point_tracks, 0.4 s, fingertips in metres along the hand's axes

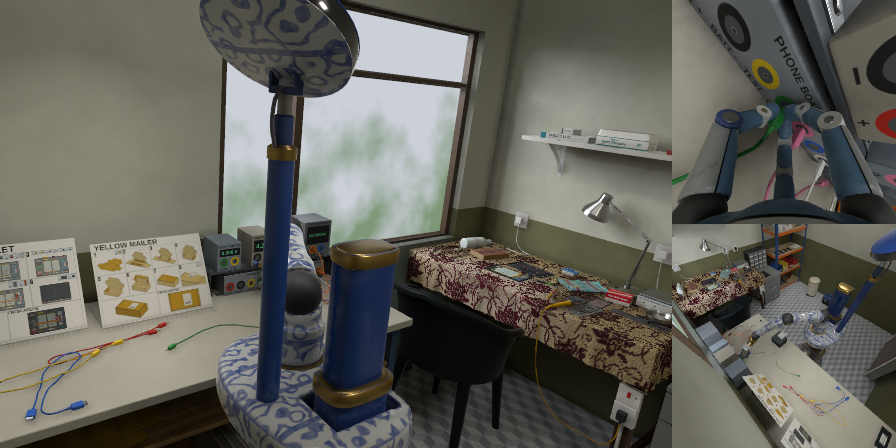R -292 230 2029, -53 38 76, 55 -53 65, 7, tips 0 -14 146, 8 4 145, -9 6 145. Base. Camera 818, 9 -96 -26
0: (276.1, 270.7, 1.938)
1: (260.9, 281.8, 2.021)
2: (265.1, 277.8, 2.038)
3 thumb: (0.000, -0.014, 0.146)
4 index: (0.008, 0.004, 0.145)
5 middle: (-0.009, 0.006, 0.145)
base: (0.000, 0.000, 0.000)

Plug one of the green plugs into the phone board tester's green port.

0: (275.4, 270.6, 1.942)
1: (259.8, 281.8, 2.023)
2: (264.8, 277.0, 2.043)
3 thumb: (0.000, -0.017, 0.145)
4 index: (0.010, 0.005, 0.145)
5 middle: (-0.012, 0.008, 0.144)
